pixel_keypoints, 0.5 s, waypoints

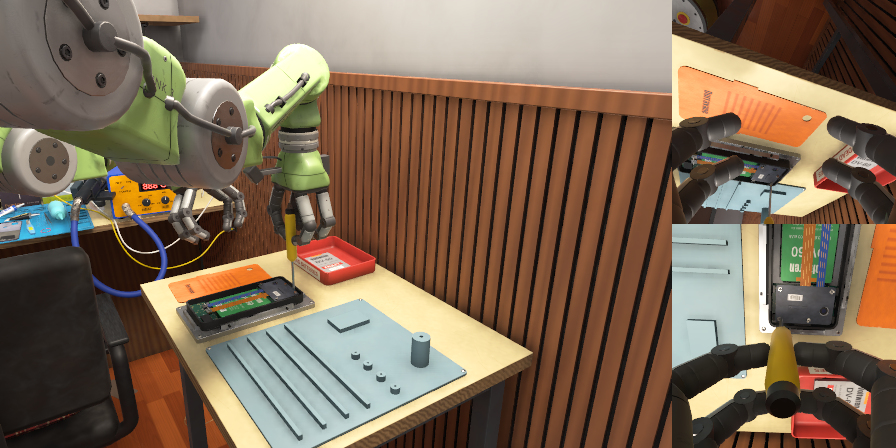R -56 28 791, 0 94 33, -60 -26 76, 11, tips 19 -14 130, 18 13 131, -18 6 130, -18 -6 130. L -223 16 922, 35 94 6, 60 -27 75, 60, tips 18 38 138, 18 -38 139, -18 -39 139, -18 38 139. Base. Camera 1218, 0 -94 -34

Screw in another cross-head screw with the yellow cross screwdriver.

R449413503457521520446523486t500508496i501486492m500489492r500511493 L358422500398502502363522497t500500500i500500500m500500500r500500500 B500500500
